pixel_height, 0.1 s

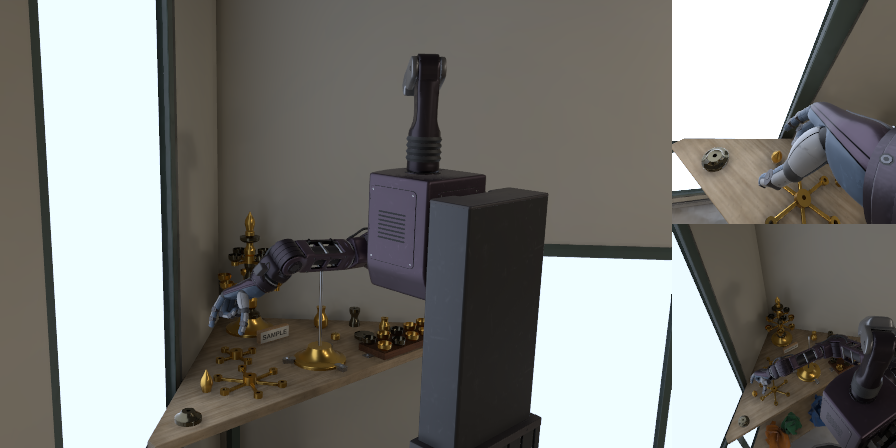R -225 536 1484, -22 91 -36, -87 -2 50, 46, tips 13 -1 105, 13 80 105, 5 37 62, -8 33 55, -18 33 50. Base. Camera 704, 0 20 98, 100 -2 0

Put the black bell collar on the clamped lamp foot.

R213346137497502502501t500500500i500500500m500500500r500500500l500500500
